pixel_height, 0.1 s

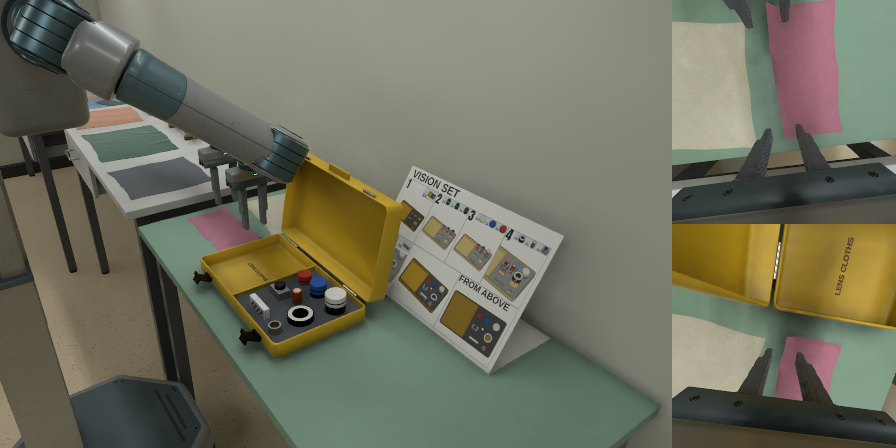R -225 693 1315, 0 100 -1, -82 0 -58, 43. L -331 693 1468, 0 100 0, -82 0 -57, 43. Base. Camera 743, 0 47 88, 100 -1 0

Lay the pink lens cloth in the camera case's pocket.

R252220050500491500500 L228197050 B500500500
